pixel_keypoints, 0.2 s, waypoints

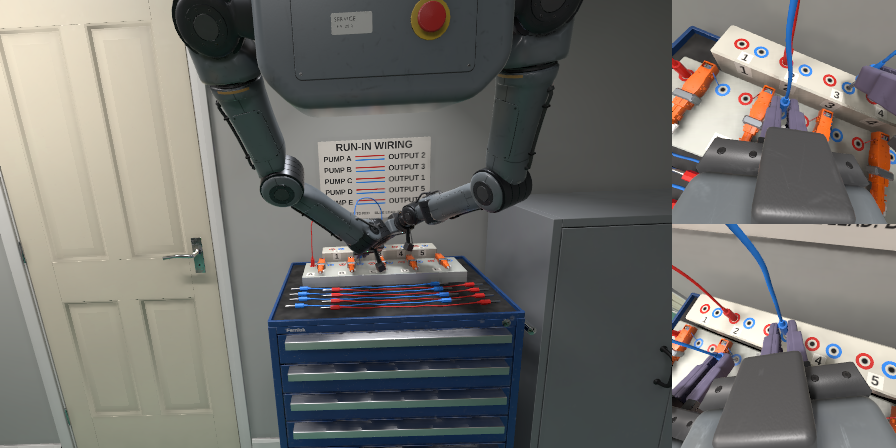R 180 48 1245, -35 40 85, 89 -15 44, 13. L 87 103 1186, -15 37 92, 97 -10 20, 12. Base. Camera 463, -5 -97 -23

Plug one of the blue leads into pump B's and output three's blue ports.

R564508504546528505550527501 L532537503527552501521552504 B500500500
